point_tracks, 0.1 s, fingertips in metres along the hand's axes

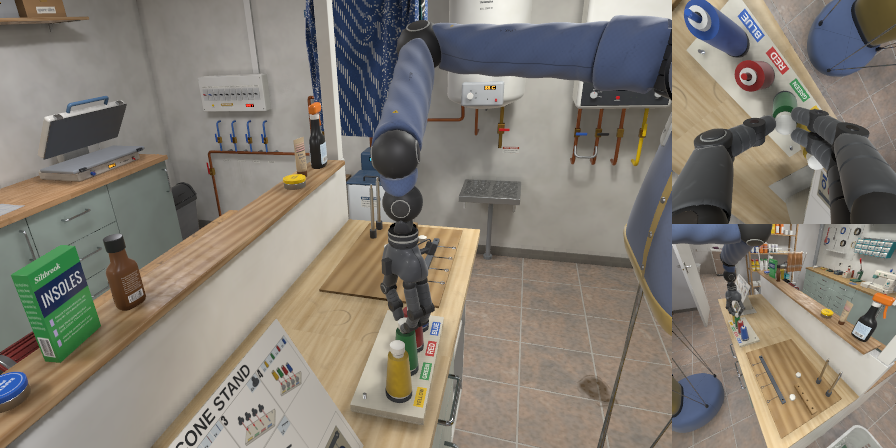R 147 199 994, 8 92 39, 49 31 -82, 19, tips 0 -22 176, 15 18 178, -15 20 178. Base. Camera 1600, -7 -92 -39
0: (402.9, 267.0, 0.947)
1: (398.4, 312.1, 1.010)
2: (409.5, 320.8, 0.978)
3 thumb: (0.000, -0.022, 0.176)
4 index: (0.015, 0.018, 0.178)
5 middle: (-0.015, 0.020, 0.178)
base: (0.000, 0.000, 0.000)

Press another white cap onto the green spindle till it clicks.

0: (402.9, 266.1, 0.946)
1: (398.5, 311.4, 1.009)
2: (409.5, 319.9, 0.977)
4 index: (0.015, 0.020, 0.178)
5 middle: (-0.015, 0.022, 0.178)
